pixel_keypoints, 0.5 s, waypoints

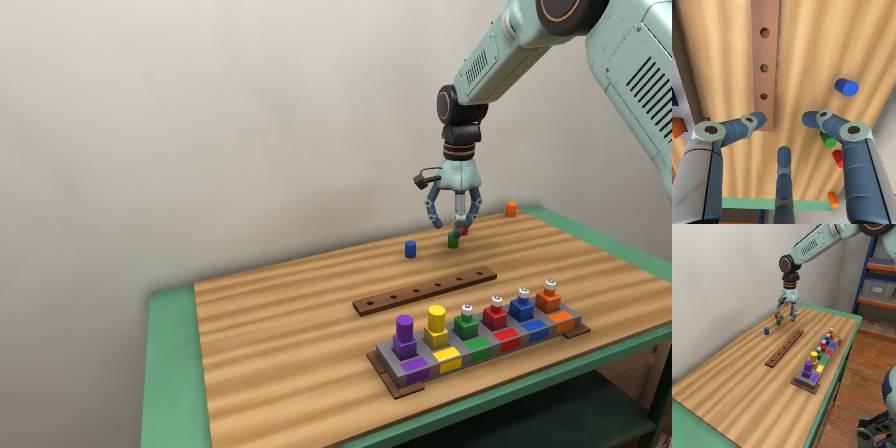R 249 2 901, 6 90 43, 8 -43 90, 48, tips 0 -32 147, 28 16 147, -28 16 147. Base. Camera 1376, -6 -91 -42

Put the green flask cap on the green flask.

R624415630631494633610480617i500500500m500500500 B500500500
